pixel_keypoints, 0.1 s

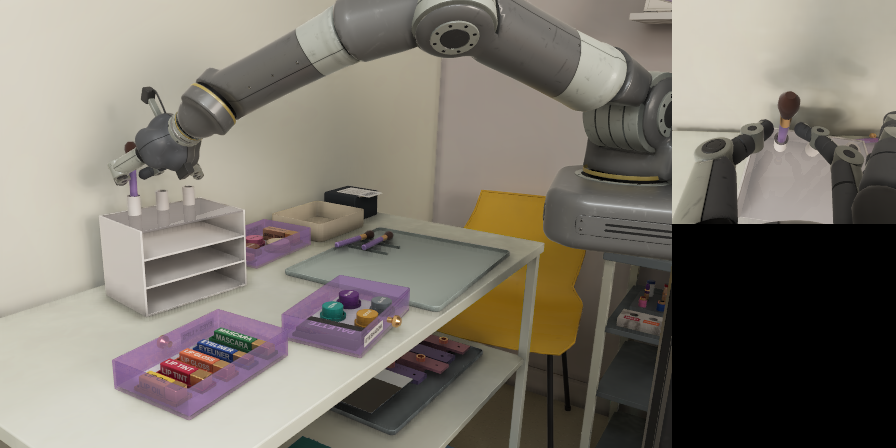R -372 -93 1150, -66 35 66, 62 -24 75, 28, tips 0 -26 176, 30 125 157, 0 25 178, -30 125 157. Base. Camera 460, 1 -96 -26

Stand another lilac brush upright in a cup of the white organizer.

R334374492292421493314414493t500500500i500500500m500500500r500500500 B500500500
